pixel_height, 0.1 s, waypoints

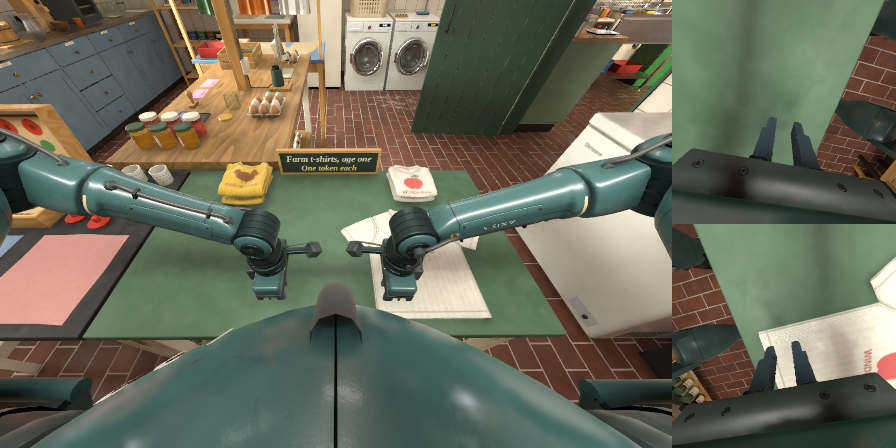R 115 480 211, -1 100 0, 1 1 100, 22. L -125 488 217, -1 100 1, 2 1 -100, 22. Base. Head 0 50. Camera 549, 0 77 64, 100 0 0

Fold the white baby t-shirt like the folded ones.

R386288069 L281287062500500500500 B489432500 E502498
